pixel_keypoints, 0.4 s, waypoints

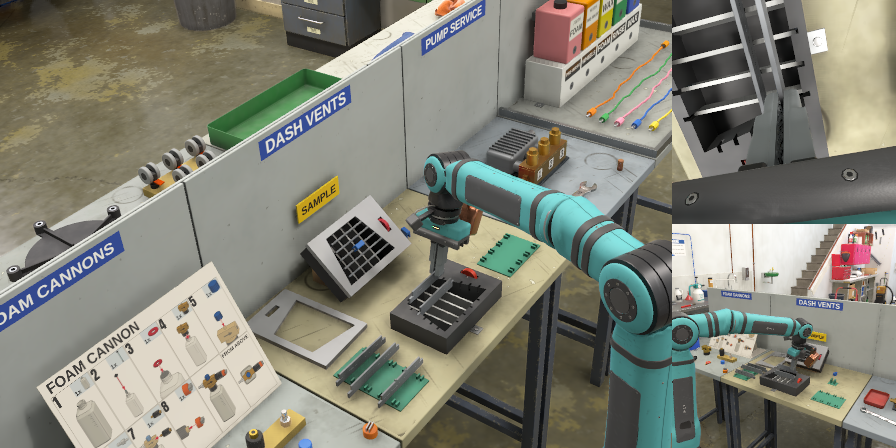R 216 96 1828, -6 90 44, -77 -32 55, 2. Camera 1234, -8 -81 -58

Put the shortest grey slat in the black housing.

R606495502602572503597567501
